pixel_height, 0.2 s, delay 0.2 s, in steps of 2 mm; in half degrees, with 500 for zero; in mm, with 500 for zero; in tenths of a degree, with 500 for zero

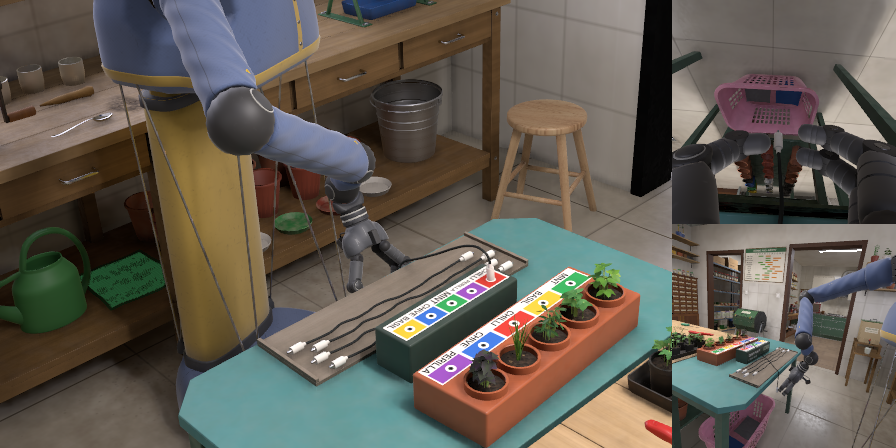R 31 1190 1853, 32 88 -36, 74 1 67, 30, tips 0 -27 159, 15 25 160, -15 26 160. Base. Camera 1878, -3 47 88, 100 7 0

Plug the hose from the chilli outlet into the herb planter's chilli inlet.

R394305339487497489501t500500500i500500500m500500500 B500500500
